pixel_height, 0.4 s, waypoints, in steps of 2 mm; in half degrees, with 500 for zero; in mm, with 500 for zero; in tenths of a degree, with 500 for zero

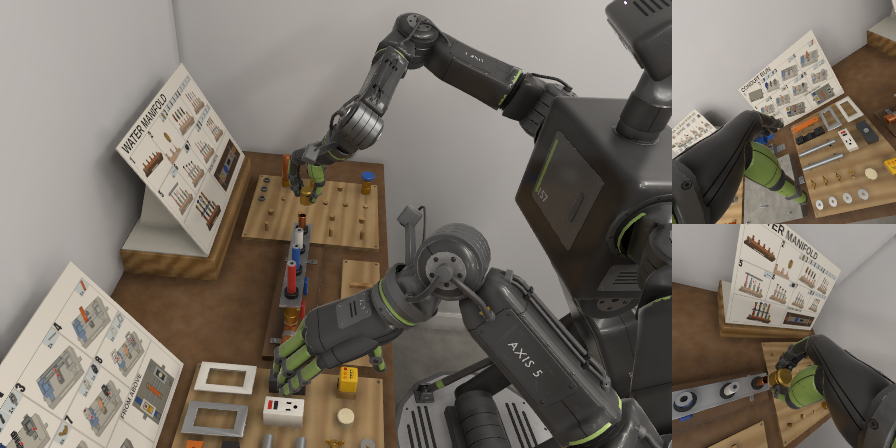R -14 600 819, 0 100 0, -74 -1 68, 20, tips 15 29 124, 24 64 125, 7 65 125, -10 43 56, -22 42 51. L 36 522 355, 0 100 0, 100 0 8, 96, tips 15 12 123, 21 -106 124, 4 -106 125, -13 -107 122, -28 -104 102. Base. Camera 1635, 5 64 77, 100 -8 0

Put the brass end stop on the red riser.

R295226533499487500485t501517495i499492498m500491497r500500500l501499500 L332365556500500500500 B500500500
